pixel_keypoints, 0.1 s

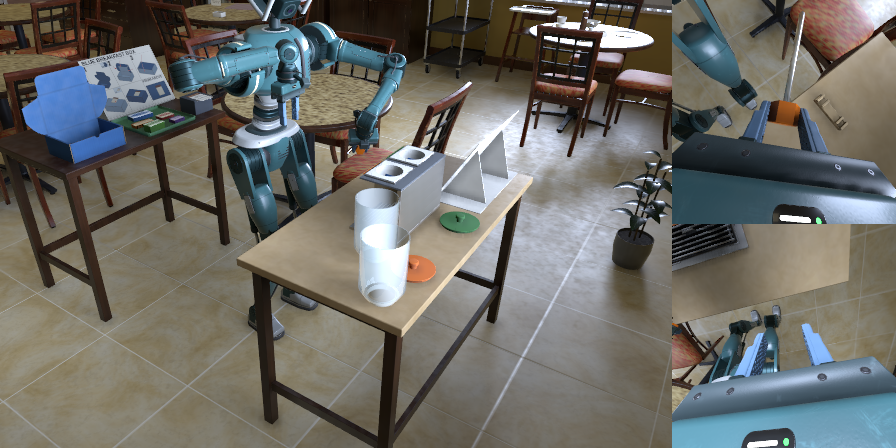R -147 -333 1763, 0 86 52, -57 42 -71, 49. L 95 -297 2218, -9 37 93, 99 -4 11, 39. Base. Camera 1009, 1 -86 -51

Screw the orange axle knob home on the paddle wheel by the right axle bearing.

R451285500459337500446346500 L514365490519390488513388493
